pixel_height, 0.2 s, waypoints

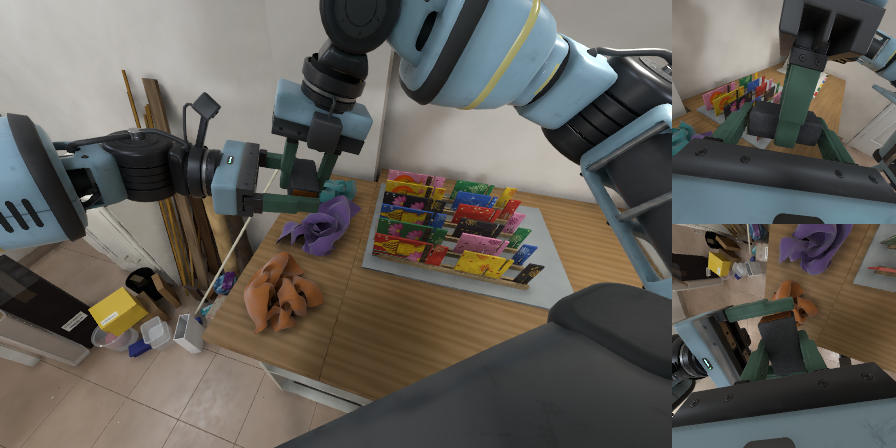R -50 226 296, -33 94 -5, 93 34 13, 39. L -42 231 298, 96 24 13, 14 -1 -99, 84. Base. Camera 507, 0 73 68, 100 0 0

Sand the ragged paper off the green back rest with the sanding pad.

R301180282499501500461 L307183276500500500504 B500500500
